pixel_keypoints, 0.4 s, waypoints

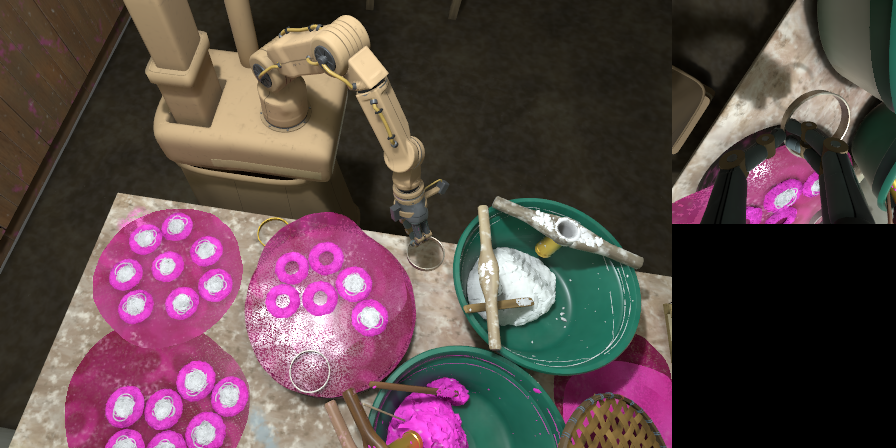R 170 29 947, 21 68 70, 49 55 -68, 0, tips 0 -5 120, 10 8 122, -10 7 122. Camera 976, 0 -42 -91

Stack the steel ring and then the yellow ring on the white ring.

R523531437527588439530597437t500519488i500481490m500483491
